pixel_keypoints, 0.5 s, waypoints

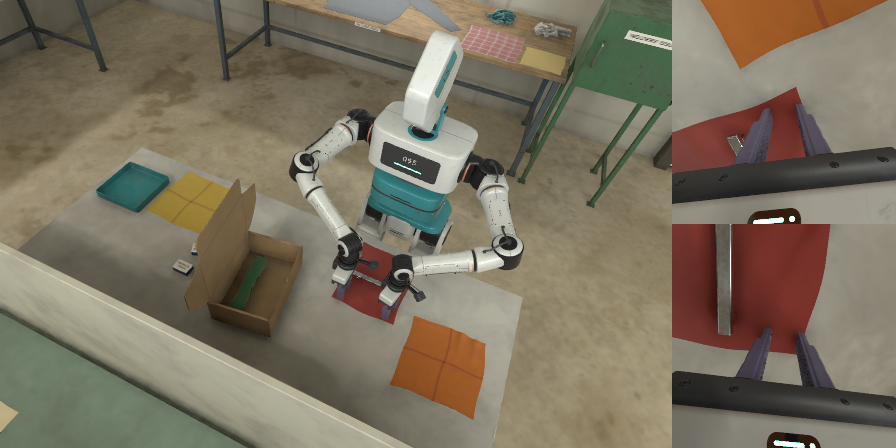R 25 232 1538, -7 65 76, -43 66 -61, 38. L 178 295 1497, -7 65 75, -60 58 -55, 38. Base. Camera 1327, 7 -65 -75

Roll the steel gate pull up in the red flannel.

R509569503509591500504606505 L557601503548637505555623501 B500500500
